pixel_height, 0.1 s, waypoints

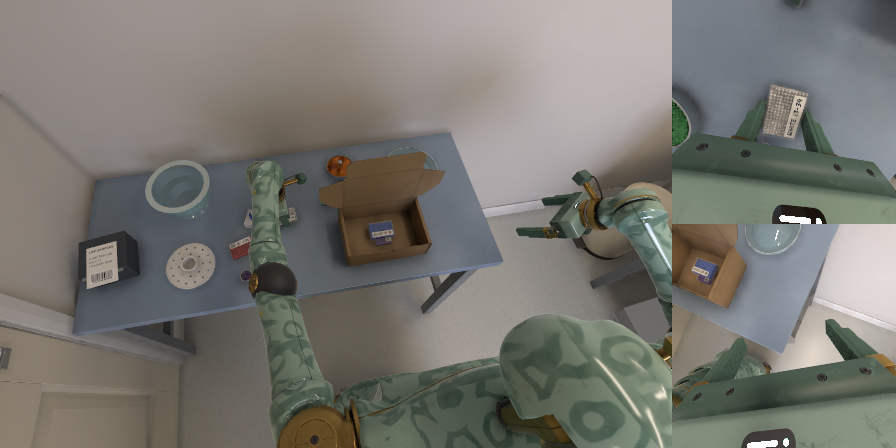R 495 761 406, -40 82 39, 71 1 71, 110. L -147 929 498, 11 99 2, 25 0 -97, 49. Base. Camera 945, 1 89 45, 100 -1 0

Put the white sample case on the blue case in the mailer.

R535215184501500500500 L283214016501499500497 B500499500
